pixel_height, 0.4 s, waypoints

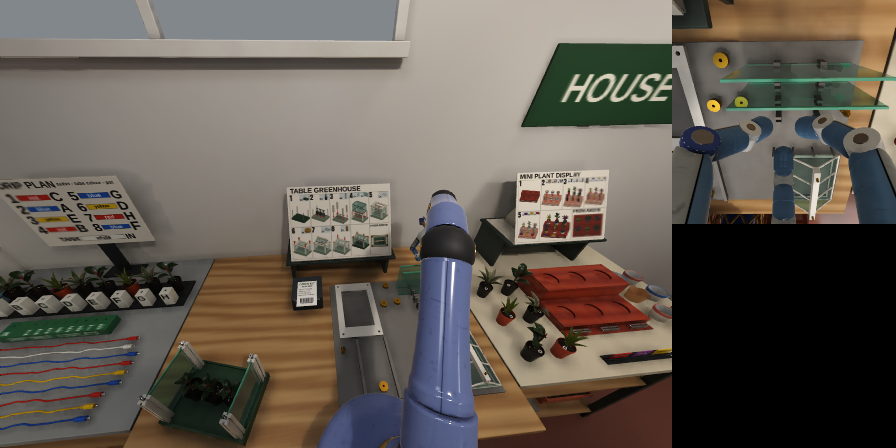R 333 601 608, 0 100 0, 90 0 -43, 23, tips 0 -20 146, 17 10 146, -17 9 146. Base. Camera 805, 0 58 81, 100 0 0

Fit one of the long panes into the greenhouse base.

R423259204500500500499t500500500i500499500m499500500 B504471501
